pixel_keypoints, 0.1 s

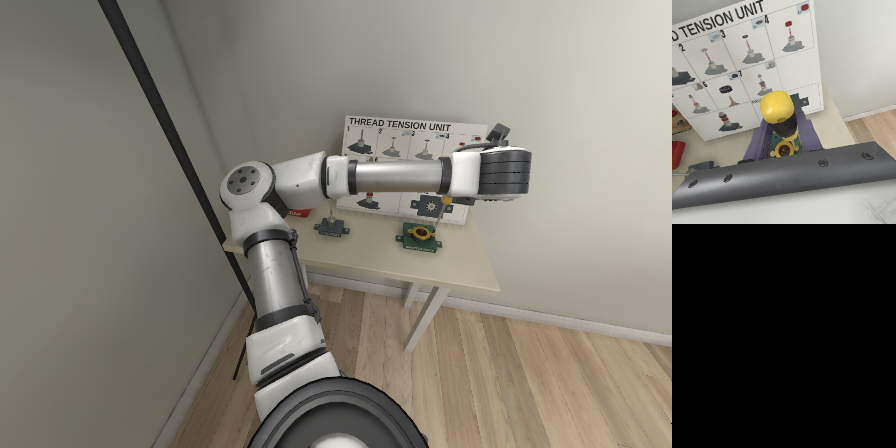R 276 -93 532, 22 -11 97, 96 18 -20, 33. Base. Head 1 42. Camera 496, 0 -74 -67

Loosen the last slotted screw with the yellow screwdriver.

R643436497611440494620441510 B500500500
